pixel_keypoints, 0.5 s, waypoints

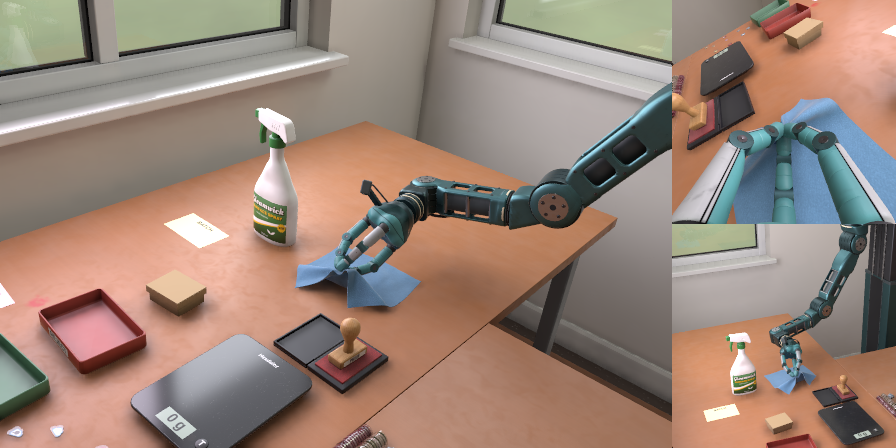R 15 76 1197, -74 64 -18, -6 20 98, 0, tips 0 -8 154, 5 3 153, -10 6 153. Camera 703, 7 -87 -49

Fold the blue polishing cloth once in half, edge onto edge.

R567489530521541522520545521t500509496i492495495m509495495
